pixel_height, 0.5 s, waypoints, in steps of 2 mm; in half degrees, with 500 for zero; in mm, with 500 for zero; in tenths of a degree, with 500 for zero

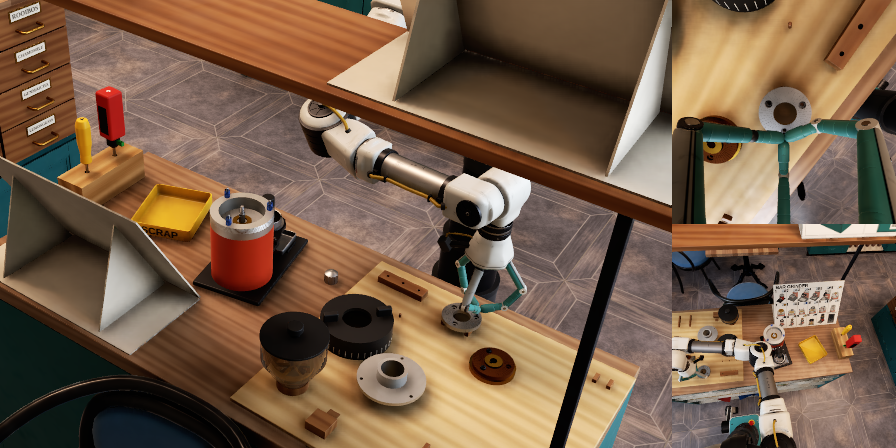R 332 1128 1294, 0 100 0, 54 0 84, 2, tips 0 -6 166, 7 4 167, -7 4 167. Base. Camera 1991, 4 58 81, 100 -6 0

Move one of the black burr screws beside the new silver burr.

R474323425500500500498t500503498i496498498m505498497 B500500500
